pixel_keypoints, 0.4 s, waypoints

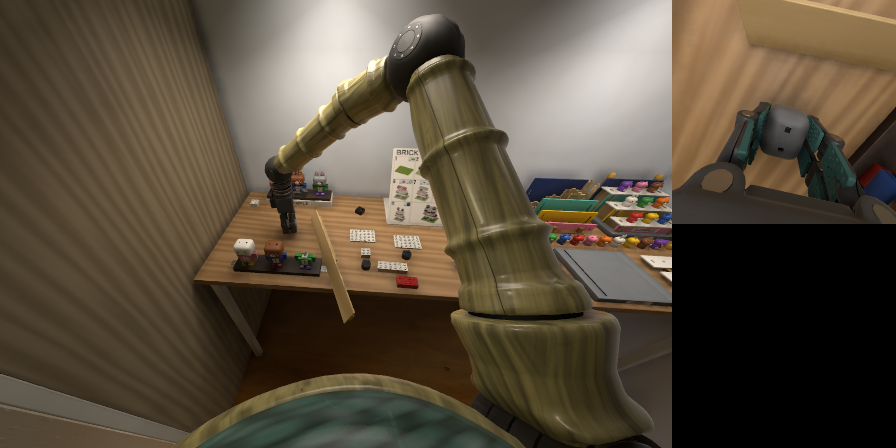R -179 2 861, 0 75 66, 16 65 -74, 45. Base. Head -16 41. Camera 1377, 0 -75 -66

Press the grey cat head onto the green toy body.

R446446373453483384451498387 B500500500 E501500
